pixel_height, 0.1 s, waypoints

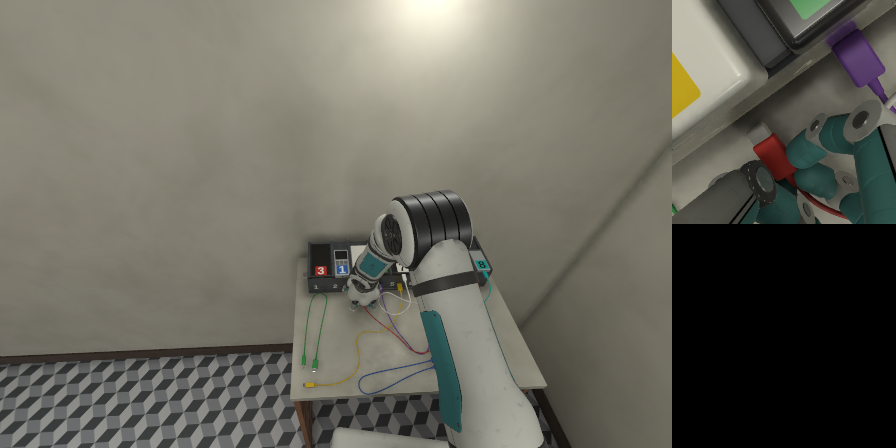R 88 893 587, 3 95 32, 4 32 -95, 22, tips 0 28 99, 14 -3 133, 9 11 132, -9 11 133, -15 -4 134. Base. Camera 922, 0 69 73, 100 0 0

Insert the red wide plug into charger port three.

R361295030501500500486t500500501i498501499m497498498r502499499l502501499 B500500500
